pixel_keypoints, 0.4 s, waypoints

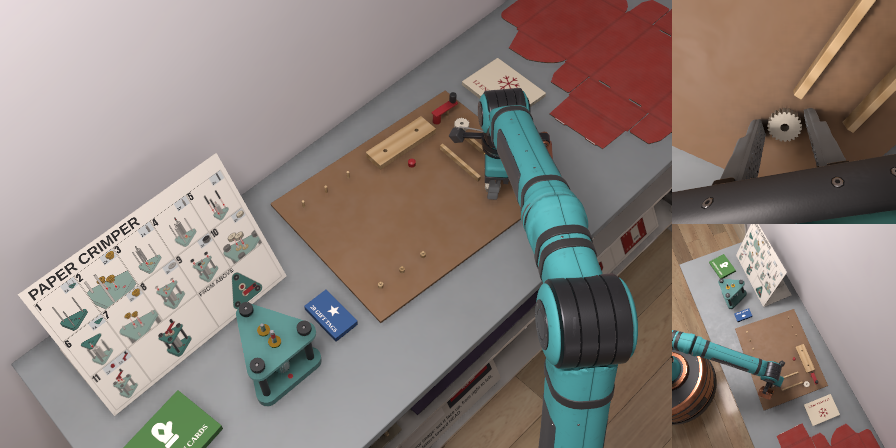R 329 -83 1714, 6 57 82, 10 -82 56, 42. Camera 1403, -7 -57 -82

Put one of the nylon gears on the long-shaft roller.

R660385500655452503654427497
